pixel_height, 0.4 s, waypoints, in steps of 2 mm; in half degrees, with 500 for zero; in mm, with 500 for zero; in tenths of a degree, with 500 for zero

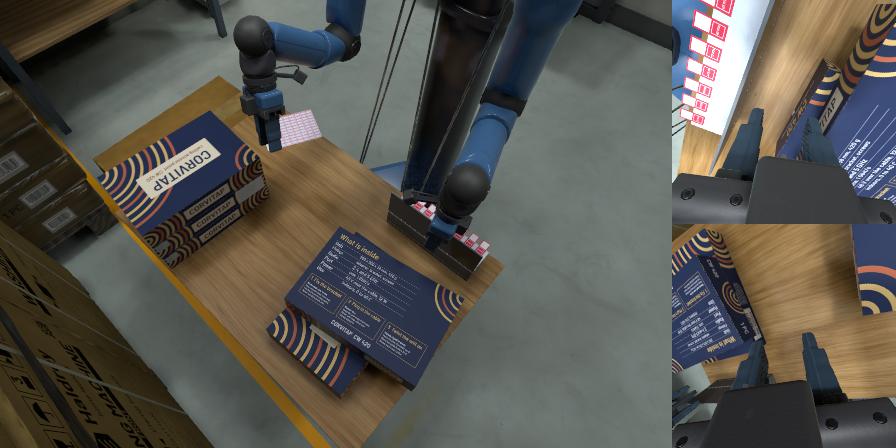R -157 733 638, 4 92 -40, -59 34 73, 36. L 215 851 459, -6 100 7, -46 3 -89, 40. Base. Camera 1694, -1 86 50, 100 1 0

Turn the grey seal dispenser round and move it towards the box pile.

R261119501495458537500 L437216421492528494500 B500500500
